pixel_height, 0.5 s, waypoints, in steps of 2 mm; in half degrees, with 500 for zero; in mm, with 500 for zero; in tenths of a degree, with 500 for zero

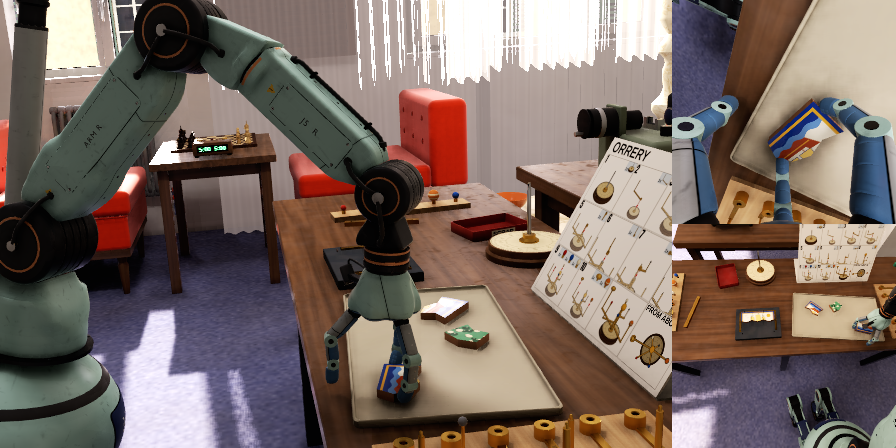R 32 458 940, -9 100 0, 100 9 4, 99, tips 0 -65 147, 48 25 148, -48 25 148. Base. Camera 1243, -2 25 97, 100 6 0

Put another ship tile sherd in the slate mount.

R378342414500500500485t500500500i488499500m512497500
